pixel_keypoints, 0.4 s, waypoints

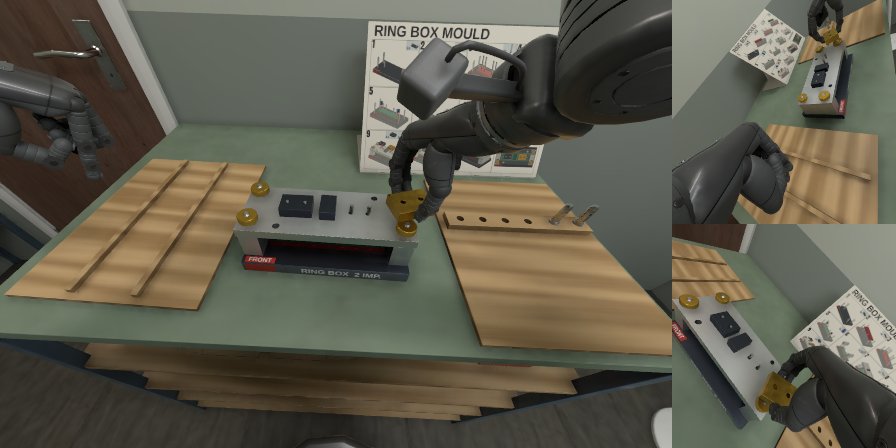R 101 -33 319, -3 69 73, -28 -70 66, 35, tips 15 22 124, 23 72 126, 7 72 125, -10 43 56, -22 42 51. L -311 -68 305, -3 69 73, -75 46 -47, 0, tips 21 -44 80, 17 -47 124, 6 -43 75, -10 -41 67, -23 -38 60. Base. Head -4 30. Camera 336, 2 -69 -73

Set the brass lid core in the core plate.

R554303532538460538536432510t500515497i499492499m500492498r500499500l501500500 L163253502246424501266415501t500500500i500499500m500500500r500500500l500500500 B500500500 E501500
